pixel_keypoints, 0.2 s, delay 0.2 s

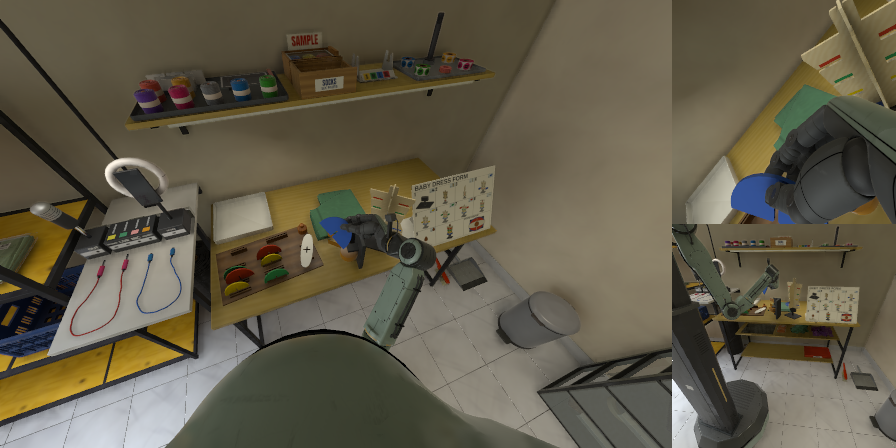R 35 7 744, -90 1 43, 38 -43 82, 0, tips 22 47 148, 32 65 150, 8 63 149, -13 51 67. Base. Head -10 49. Camera 1679, 0 -65 -76

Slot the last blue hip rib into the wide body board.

R575512481537503487539502488t502530486i495485493m499487493r500499501 B500500500
